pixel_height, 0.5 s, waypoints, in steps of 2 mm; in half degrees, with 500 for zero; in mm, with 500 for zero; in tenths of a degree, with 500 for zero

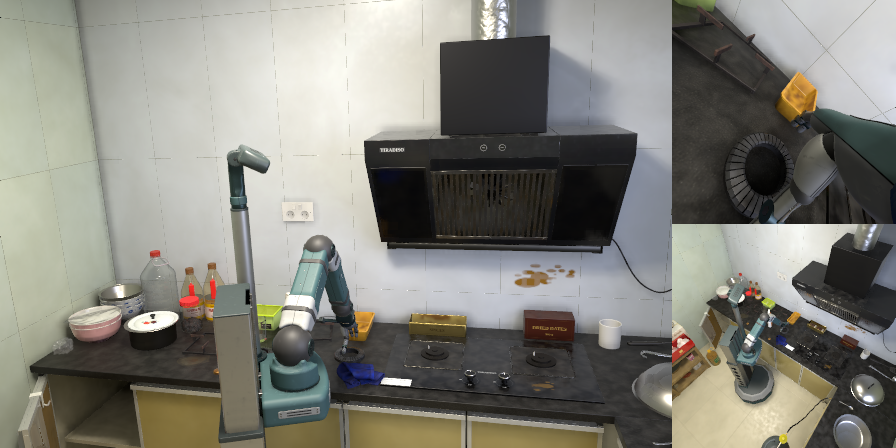R 1 991 2072, 0 100 -1, 28 1 96, 96, tips 15 -31 112, 21 124 113, 4 124 114. Base. Camera 1041, -1 23 97, 100 5 0

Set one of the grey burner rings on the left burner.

R348353006500500500500t500500500i500500500m500500500 B500500500
